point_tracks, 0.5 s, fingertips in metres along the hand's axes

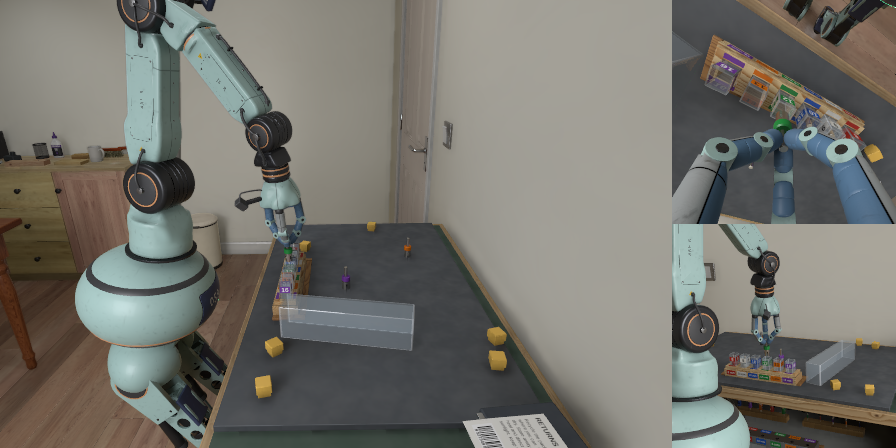R -113 35 975, 10 90 43, -1 -43 90, 3, tips 0 -10 146, 8 4 146, -8 4 146. Base. Camera 529, -2 -93 -36
0: (278.2, 190.0, 0.924)
1: (285.8, 240.4, 0.965)
2: (286.8, 235.9, 0.985)
3 thumb: (0.000, -0.010, 0.146)
4 index: (0.008, 0.004, 0.146)
5 middle: (-0.008, 0.004, 0.146)
base: (0.000, 0.000, 0.000)

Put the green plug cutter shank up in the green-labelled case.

0: (280.6, 198.4, 0.933)
1: (286.8, 247.9, 0.974)
2: (287.7, 243.9, 0.992)
3 thumb: (0.000, 0.000, 0.140)
4 index: (-0.005, -0.003, 0.137)
5 middle: (0.004, -0.004, 0.139)
